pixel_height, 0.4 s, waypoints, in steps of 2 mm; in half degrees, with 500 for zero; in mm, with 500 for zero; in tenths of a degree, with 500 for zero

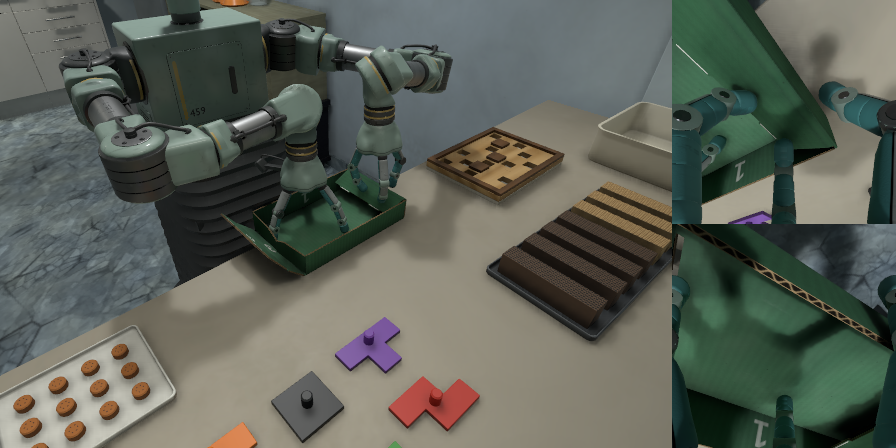R -65 533 699, 1 100 -5, 76 3 65, 142, tips 0 -83 147, 72 41 146, -72 42 146. L 87 488 754, 4 100 -6, 81 0 59, 54, tips 0 39 147, 25 -18 146, -31 -18 147. Base. Camera 1364, 0 61 79, 100 1 0

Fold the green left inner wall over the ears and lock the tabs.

R305225408506500501492t500515505i497499501m514493505 L376197422515491495493t500494500i505502501m502502500 B500500500
